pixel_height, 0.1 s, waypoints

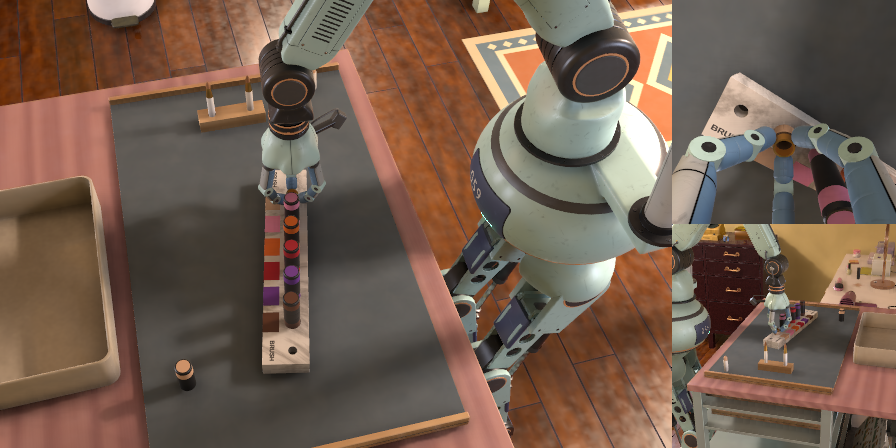R -54 1012 843, 1 100 0, 9 0 -100, 18, tips 0 -17 146, 15 8 147, -16 9 147. Base. Camera 1073, 1 79 61, 100 -2 0

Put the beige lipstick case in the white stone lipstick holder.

R291185072500499500512t500495500i505504500m495503500 B500500500
